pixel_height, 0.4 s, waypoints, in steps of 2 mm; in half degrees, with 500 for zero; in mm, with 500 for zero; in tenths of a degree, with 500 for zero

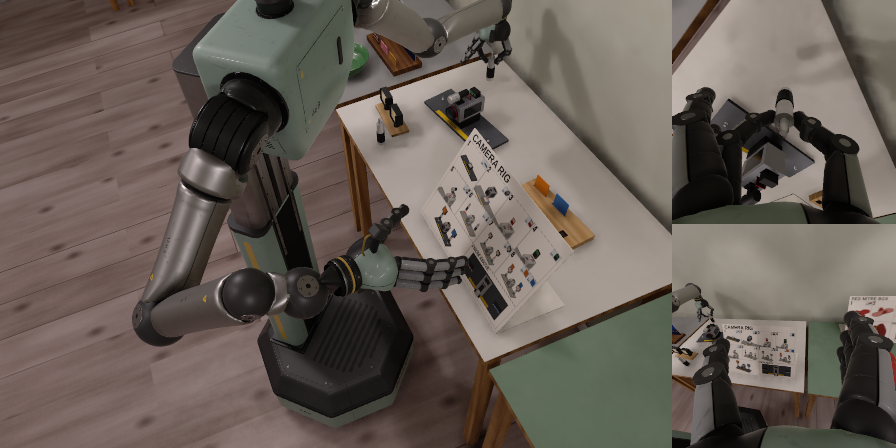R 65 772 546, 83 23 50, 52 0 -86, 126, tips 0 -75 145, 23 74 147, 0 74 147, -23 74 147. L 370 1177 1524, 1 100 1, 93 0 -36, 15, tips 0 17 144, 23 -81 143, 0 -15 146, -23 -85 142. Base. Camera 2082, -9 79 61, 99 11 0

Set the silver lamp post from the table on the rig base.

R426240655500500500500 L489058454500498500485t500470484i500504501m500543471r500497498 B500500500
